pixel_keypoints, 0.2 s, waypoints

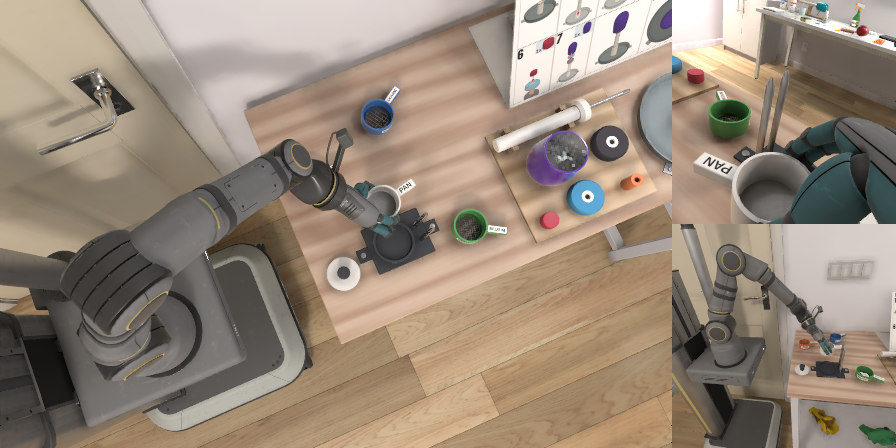R 78 -35 962, 44 -16 88, 57 81 -13, 55, tips 13 6 104, 18 74 105, 3 74 105. Base. Camera 1819, 0 -16 -99

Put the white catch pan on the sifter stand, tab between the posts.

R500527503523489501540534502t501512499i500492500m500495499 B500500500
